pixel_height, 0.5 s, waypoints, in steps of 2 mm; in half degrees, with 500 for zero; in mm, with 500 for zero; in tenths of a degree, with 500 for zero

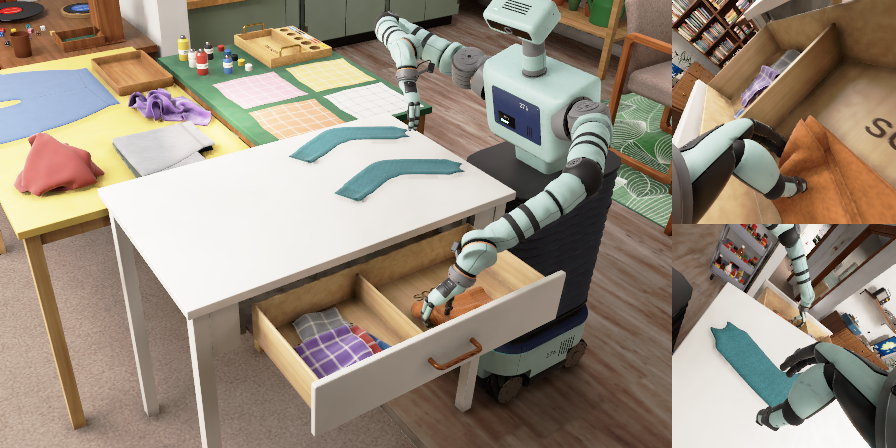R 233 894 1902, 0 100 0, 7 0 -100, 56, tips 13 5 105, 18 73 105, 3 74 105. L 261 1116 1310, 8 99 15, 85 -15 50, 40, tips 12 -13 105, 18 -65 106, 3 -65 105. Base. Camera 1853, 1 55 84, 100 -2 0

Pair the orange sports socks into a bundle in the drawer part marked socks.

R410121479500500500501t500500500i500501501m500500500 L436315369500500500501t500500500i500498500m500499500 B500500500
